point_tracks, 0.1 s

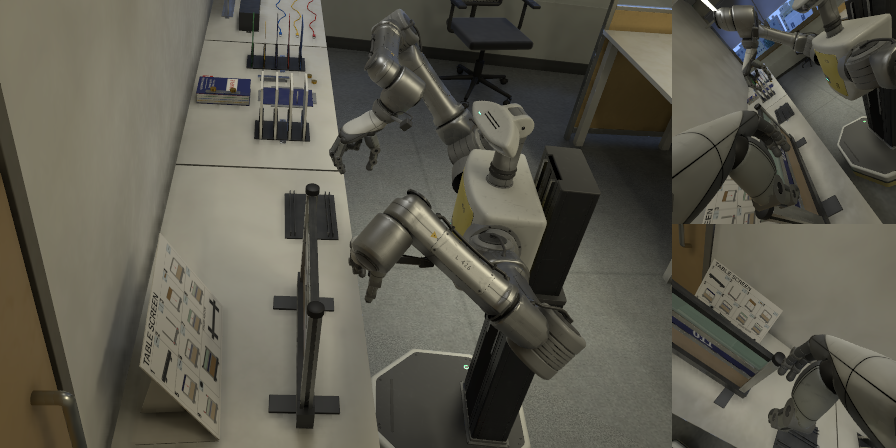R 49 -142 1629, -2 77 64, -100 1 -4, 50, tips 13 17 134, 26 84 136, 7 84 135, -11 43 71. L 65 117 1295, -8 75 65, 7 66 -75, 50, tips 13 -18 134, 26 -83 135, 7 -84 136, -11 -43 71. Base. Camera 1317, 9 -79 -61
0: (356.6, 123.3, 1.551)
1: (368.9, 165.2, 1.630)
2: (340.6, 165.4, 1.627)
3: (0.013, 0.017, 0.134)
4: (0.026, 0.084, 0.136)
5: (0.007, 0.084, 0.135)
6: (-0.011, 0.043, 0.071)
10: (375.5, 237.4, 1.216)
11: (370.0, 295.8, 1.269)
12: (366.1, 269.9, 1.321)
13: (0.013, -0.018, 0.134)
14: (0.026, -0.083, 0.135)
15: (0.007, -0.084, 0.136)
16: (-0.011, -0.043, 0.071)
base: (0.000, 0.000, 0.000)

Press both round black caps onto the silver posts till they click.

done
